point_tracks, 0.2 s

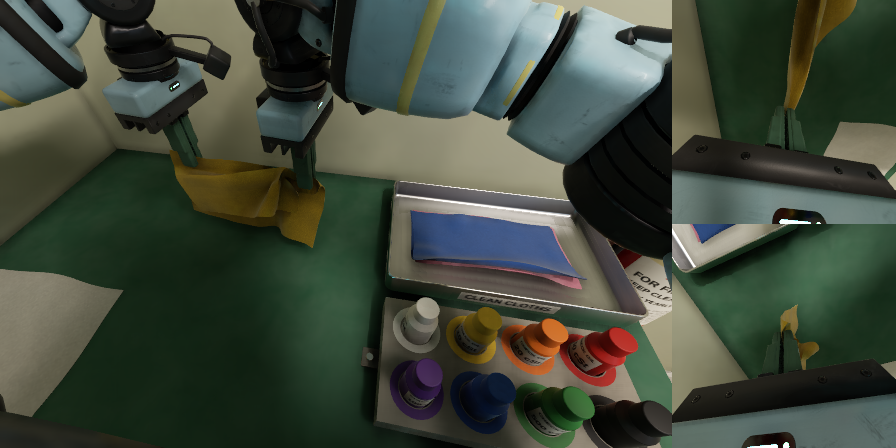R -41 -65 401, 0 66 75, -28 72 -63, 3. L -218 -102 435, 0 65 76, -29 72 -63, 2. Base. Head 10 48. Camera 398, 0 -67 -74
0: (296.8, 88.9, 0.311)
1: (308.3, 171.2, 0.409)
2: (302.6, 181.3, 0.394)
10: (151.3, 71.1, 0.344)
11: (185.4, 159.4, 0.428)
12: (194.2, 150.9, 0.442)
base: (0.000, 0.000, 0.000)
head: (0.175, 0.839)

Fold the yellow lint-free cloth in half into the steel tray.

0: (299.4, 64.9, 0.294)
1: (311.8, 154.0, 0.394)
2: (305.7, 165.8, 0.379)
10: (143.3, 48.6, 0.324)
11: (183.1, 143.9, 0.411)
12: (191.1, 135.9, 0.423)
head: (0.173, 0.839)
